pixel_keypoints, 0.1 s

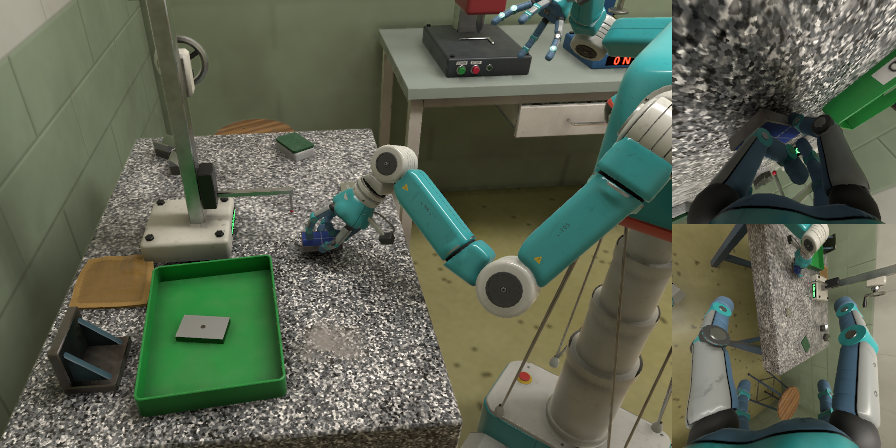R 404 -403 1182, -67 74 6, -68 -65 36, 126, tips 0 -73 123, 72 0 123, 0 72 123, -72 0 123. L -24 35 1078, -61 67 42, 10 59 -80, 45, tips 0 15 124, -17 0 79, 0 -43 124, -30 0 123. Camera 696, -1 -81 -59

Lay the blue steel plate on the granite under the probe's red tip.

R722159500 L515446530479518536478496524t500488494i500500500m500517497r500500500
